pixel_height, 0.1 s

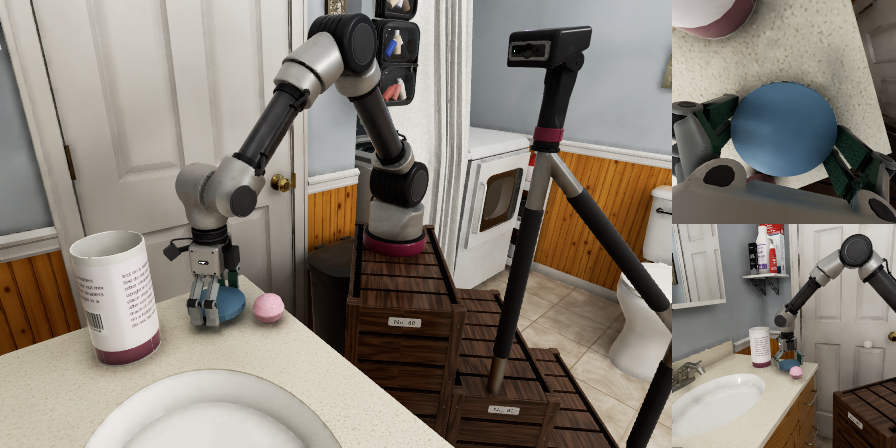R -227 456 673, 0 100 0, 8 0 100, 110. Camera 477, 1 38 93, 100 -3 0

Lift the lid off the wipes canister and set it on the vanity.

R217312004500500500490
